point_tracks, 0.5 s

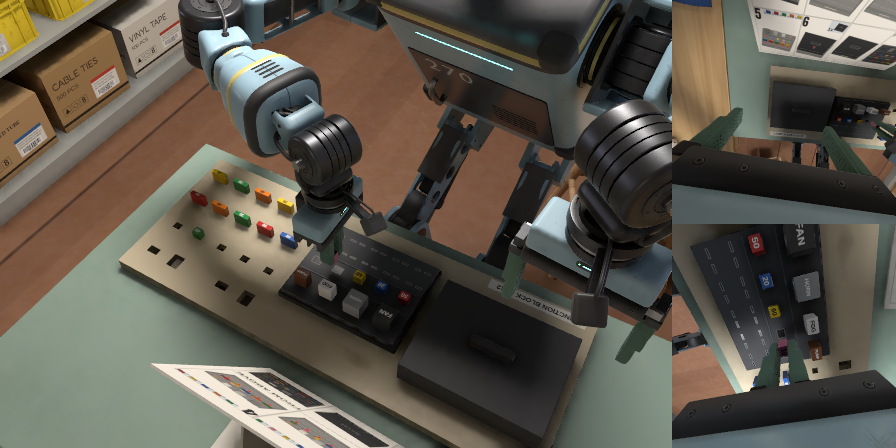R -7 42 934, 3 64 77, -52 67 -54, 12. L 227 90 613, 3 64 77, -79 -46 41, 110. Camera 819, -3 -64 -76
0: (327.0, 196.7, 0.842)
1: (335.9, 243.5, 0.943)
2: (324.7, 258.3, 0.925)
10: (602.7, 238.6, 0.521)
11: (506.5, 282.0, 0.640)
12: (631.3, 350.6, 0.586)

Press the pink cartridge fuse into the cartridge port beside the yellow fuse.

0: (332.9, 204.8, 0.852)
1: (339.2, 253.1, 0.949)
2: (332.3, 262.3, 0.938)
10: (602.6, 238.4, 0.521)
11: (506.3, 281.8, 0.640)
12: (631.1, 350.4, 0.586)
